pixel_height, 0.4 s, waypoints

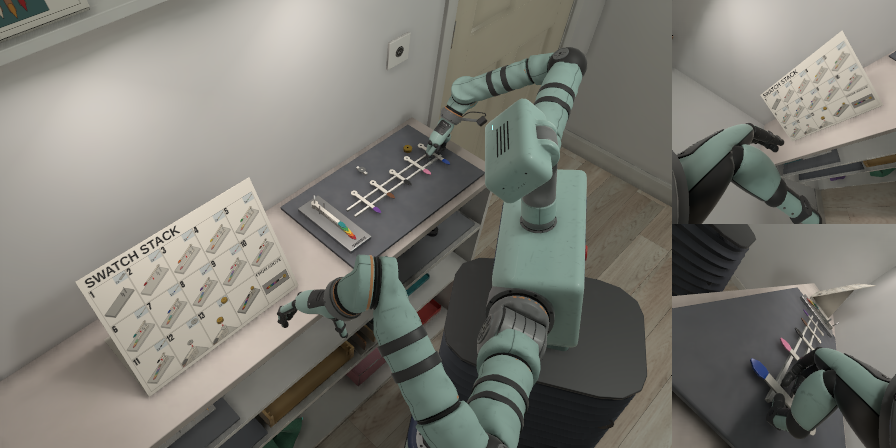R 296 1167 1312, -4 100 5, -73 0 -68, 5, tips 14 27 90, 15 53 92, 5 36 62. L -32 855 536, 0 100 0, 96 0 -29, 81, tips 13 10 103, 18 -89 104, 3 -90 105. Base. Camera 1184, 0 75 67, 100 0 0

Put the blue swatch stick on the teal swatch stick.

R434156017500500500495t500505500i501493500m500500500 L314325329 B500500500
